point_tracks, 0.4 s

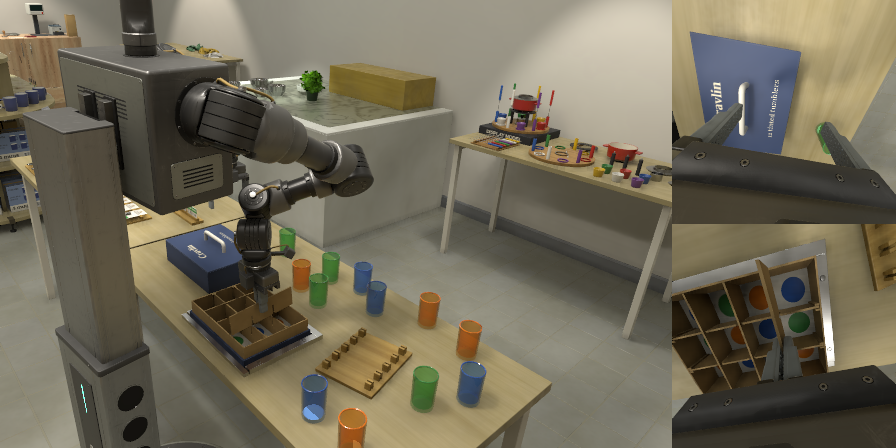R -186 208 1341, 2 89 46, 67 33 -67, 2. L -348 -75 1724, -4 91 41, 79 -22 57, 110. Base. Camera 1654, 4 -91 -41
0: (256.8, 265.0, 1.285)
1: (258.5, 303.5, 1.348)
2: (263.6, 307.4, 1.333)
10: (226.0, 164.6, 1.674)
11: (245.3, 196.0, 1.761)
12: (209.0, 204.0, 1.687)
base: (0.000, 0.000, 0.000)

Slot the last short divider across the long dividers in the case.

0: (256.4, 272.7, 1.293)
1: (257.8, 311.0, 1.355)
2: (262.4, 314.6, 1.341)
